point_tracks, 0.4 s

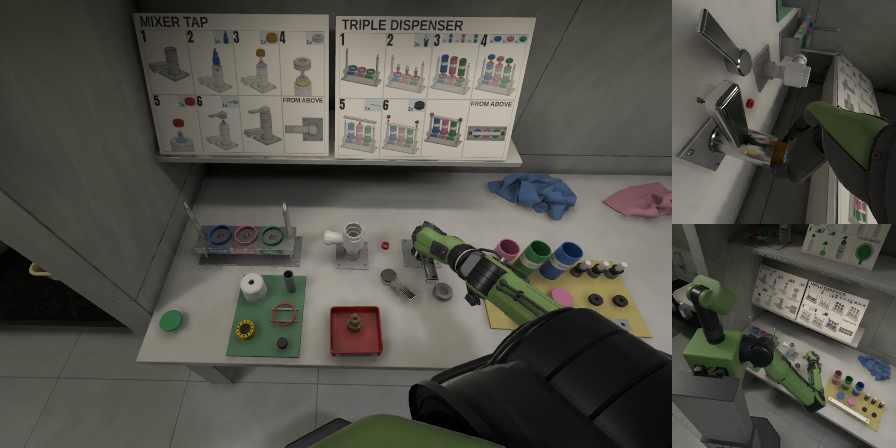R 239 19 825, 23 -40 89, -97 -21 16, 18, tips 15 24 124, 14 70 126, 6 44 64, -10 41 57. Base. Head -25 53. Camera 787, 0 -60 -80
0: (430.4, 253.2, 0.719)
1: (436.4, 232.1, 0.822)
2: (421.2, 229.0, 0.828)
3: (0.015, 0.024, 0.124)
4: (0.014, 0.070, 0.126)
5: (0.006, 0.044, 0.064)
6: (-0.010, 0.041, 0.057)
base: (0.000, 0.000, 0.000)
head: (-0.436, 0.924)

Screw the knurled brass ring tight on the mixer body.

0: (423.7, 243.8, 0.717)
1: (433.2, 231.6, 0.823)
2: (423.9, 228.2, 0.829)
3: (0.016, 0.032, 0.122)
4: (0.017, 0.059, 0.123)
5: (0.006, 0.045, 0.063)
6: (-0.010, 0.042, 0.056)
